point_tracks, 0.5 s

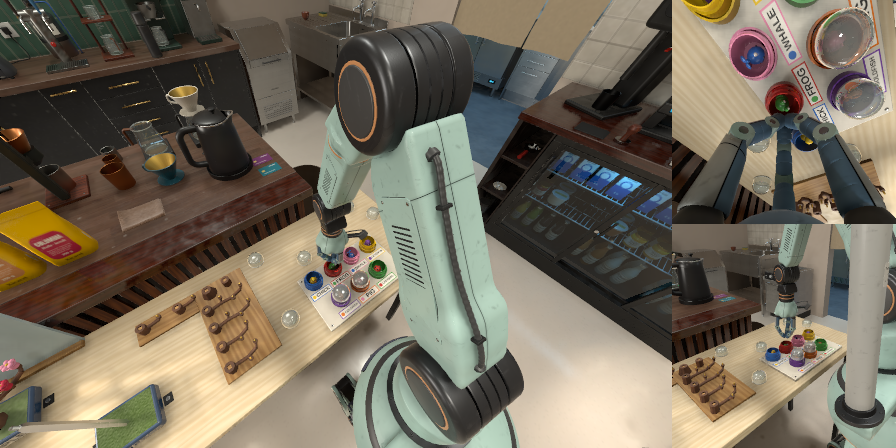R -11 109 761, 0 62 79, -41 72 -56, 0, tips 0 -6 148, 6 5 148, -7 4 147. Base. Camera 754, 0 -62 -78
0: (331.2, 235.2, 0.667)
1: (333.0, 254.2, 0.767)
2: (330.4, 259.1, 0.756)
3: (0.000, -0.006, 0.148)
4: (0.006, 0.005, 0.148)
5: (-0.007, 0.004, 0.147)
base: (0.000, 0.000, 0.000)

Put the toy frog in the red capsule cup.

0: (330.9, 241.0, 0.693)
1: (332.6, 258.7, 0.793)
2: (330.1, 263.5, 0.781)
3: (0.000, -0.002, 0.145)
4: (0.000, 0.000, 0.145)
5: (-0.002, 0.001, 0.144)
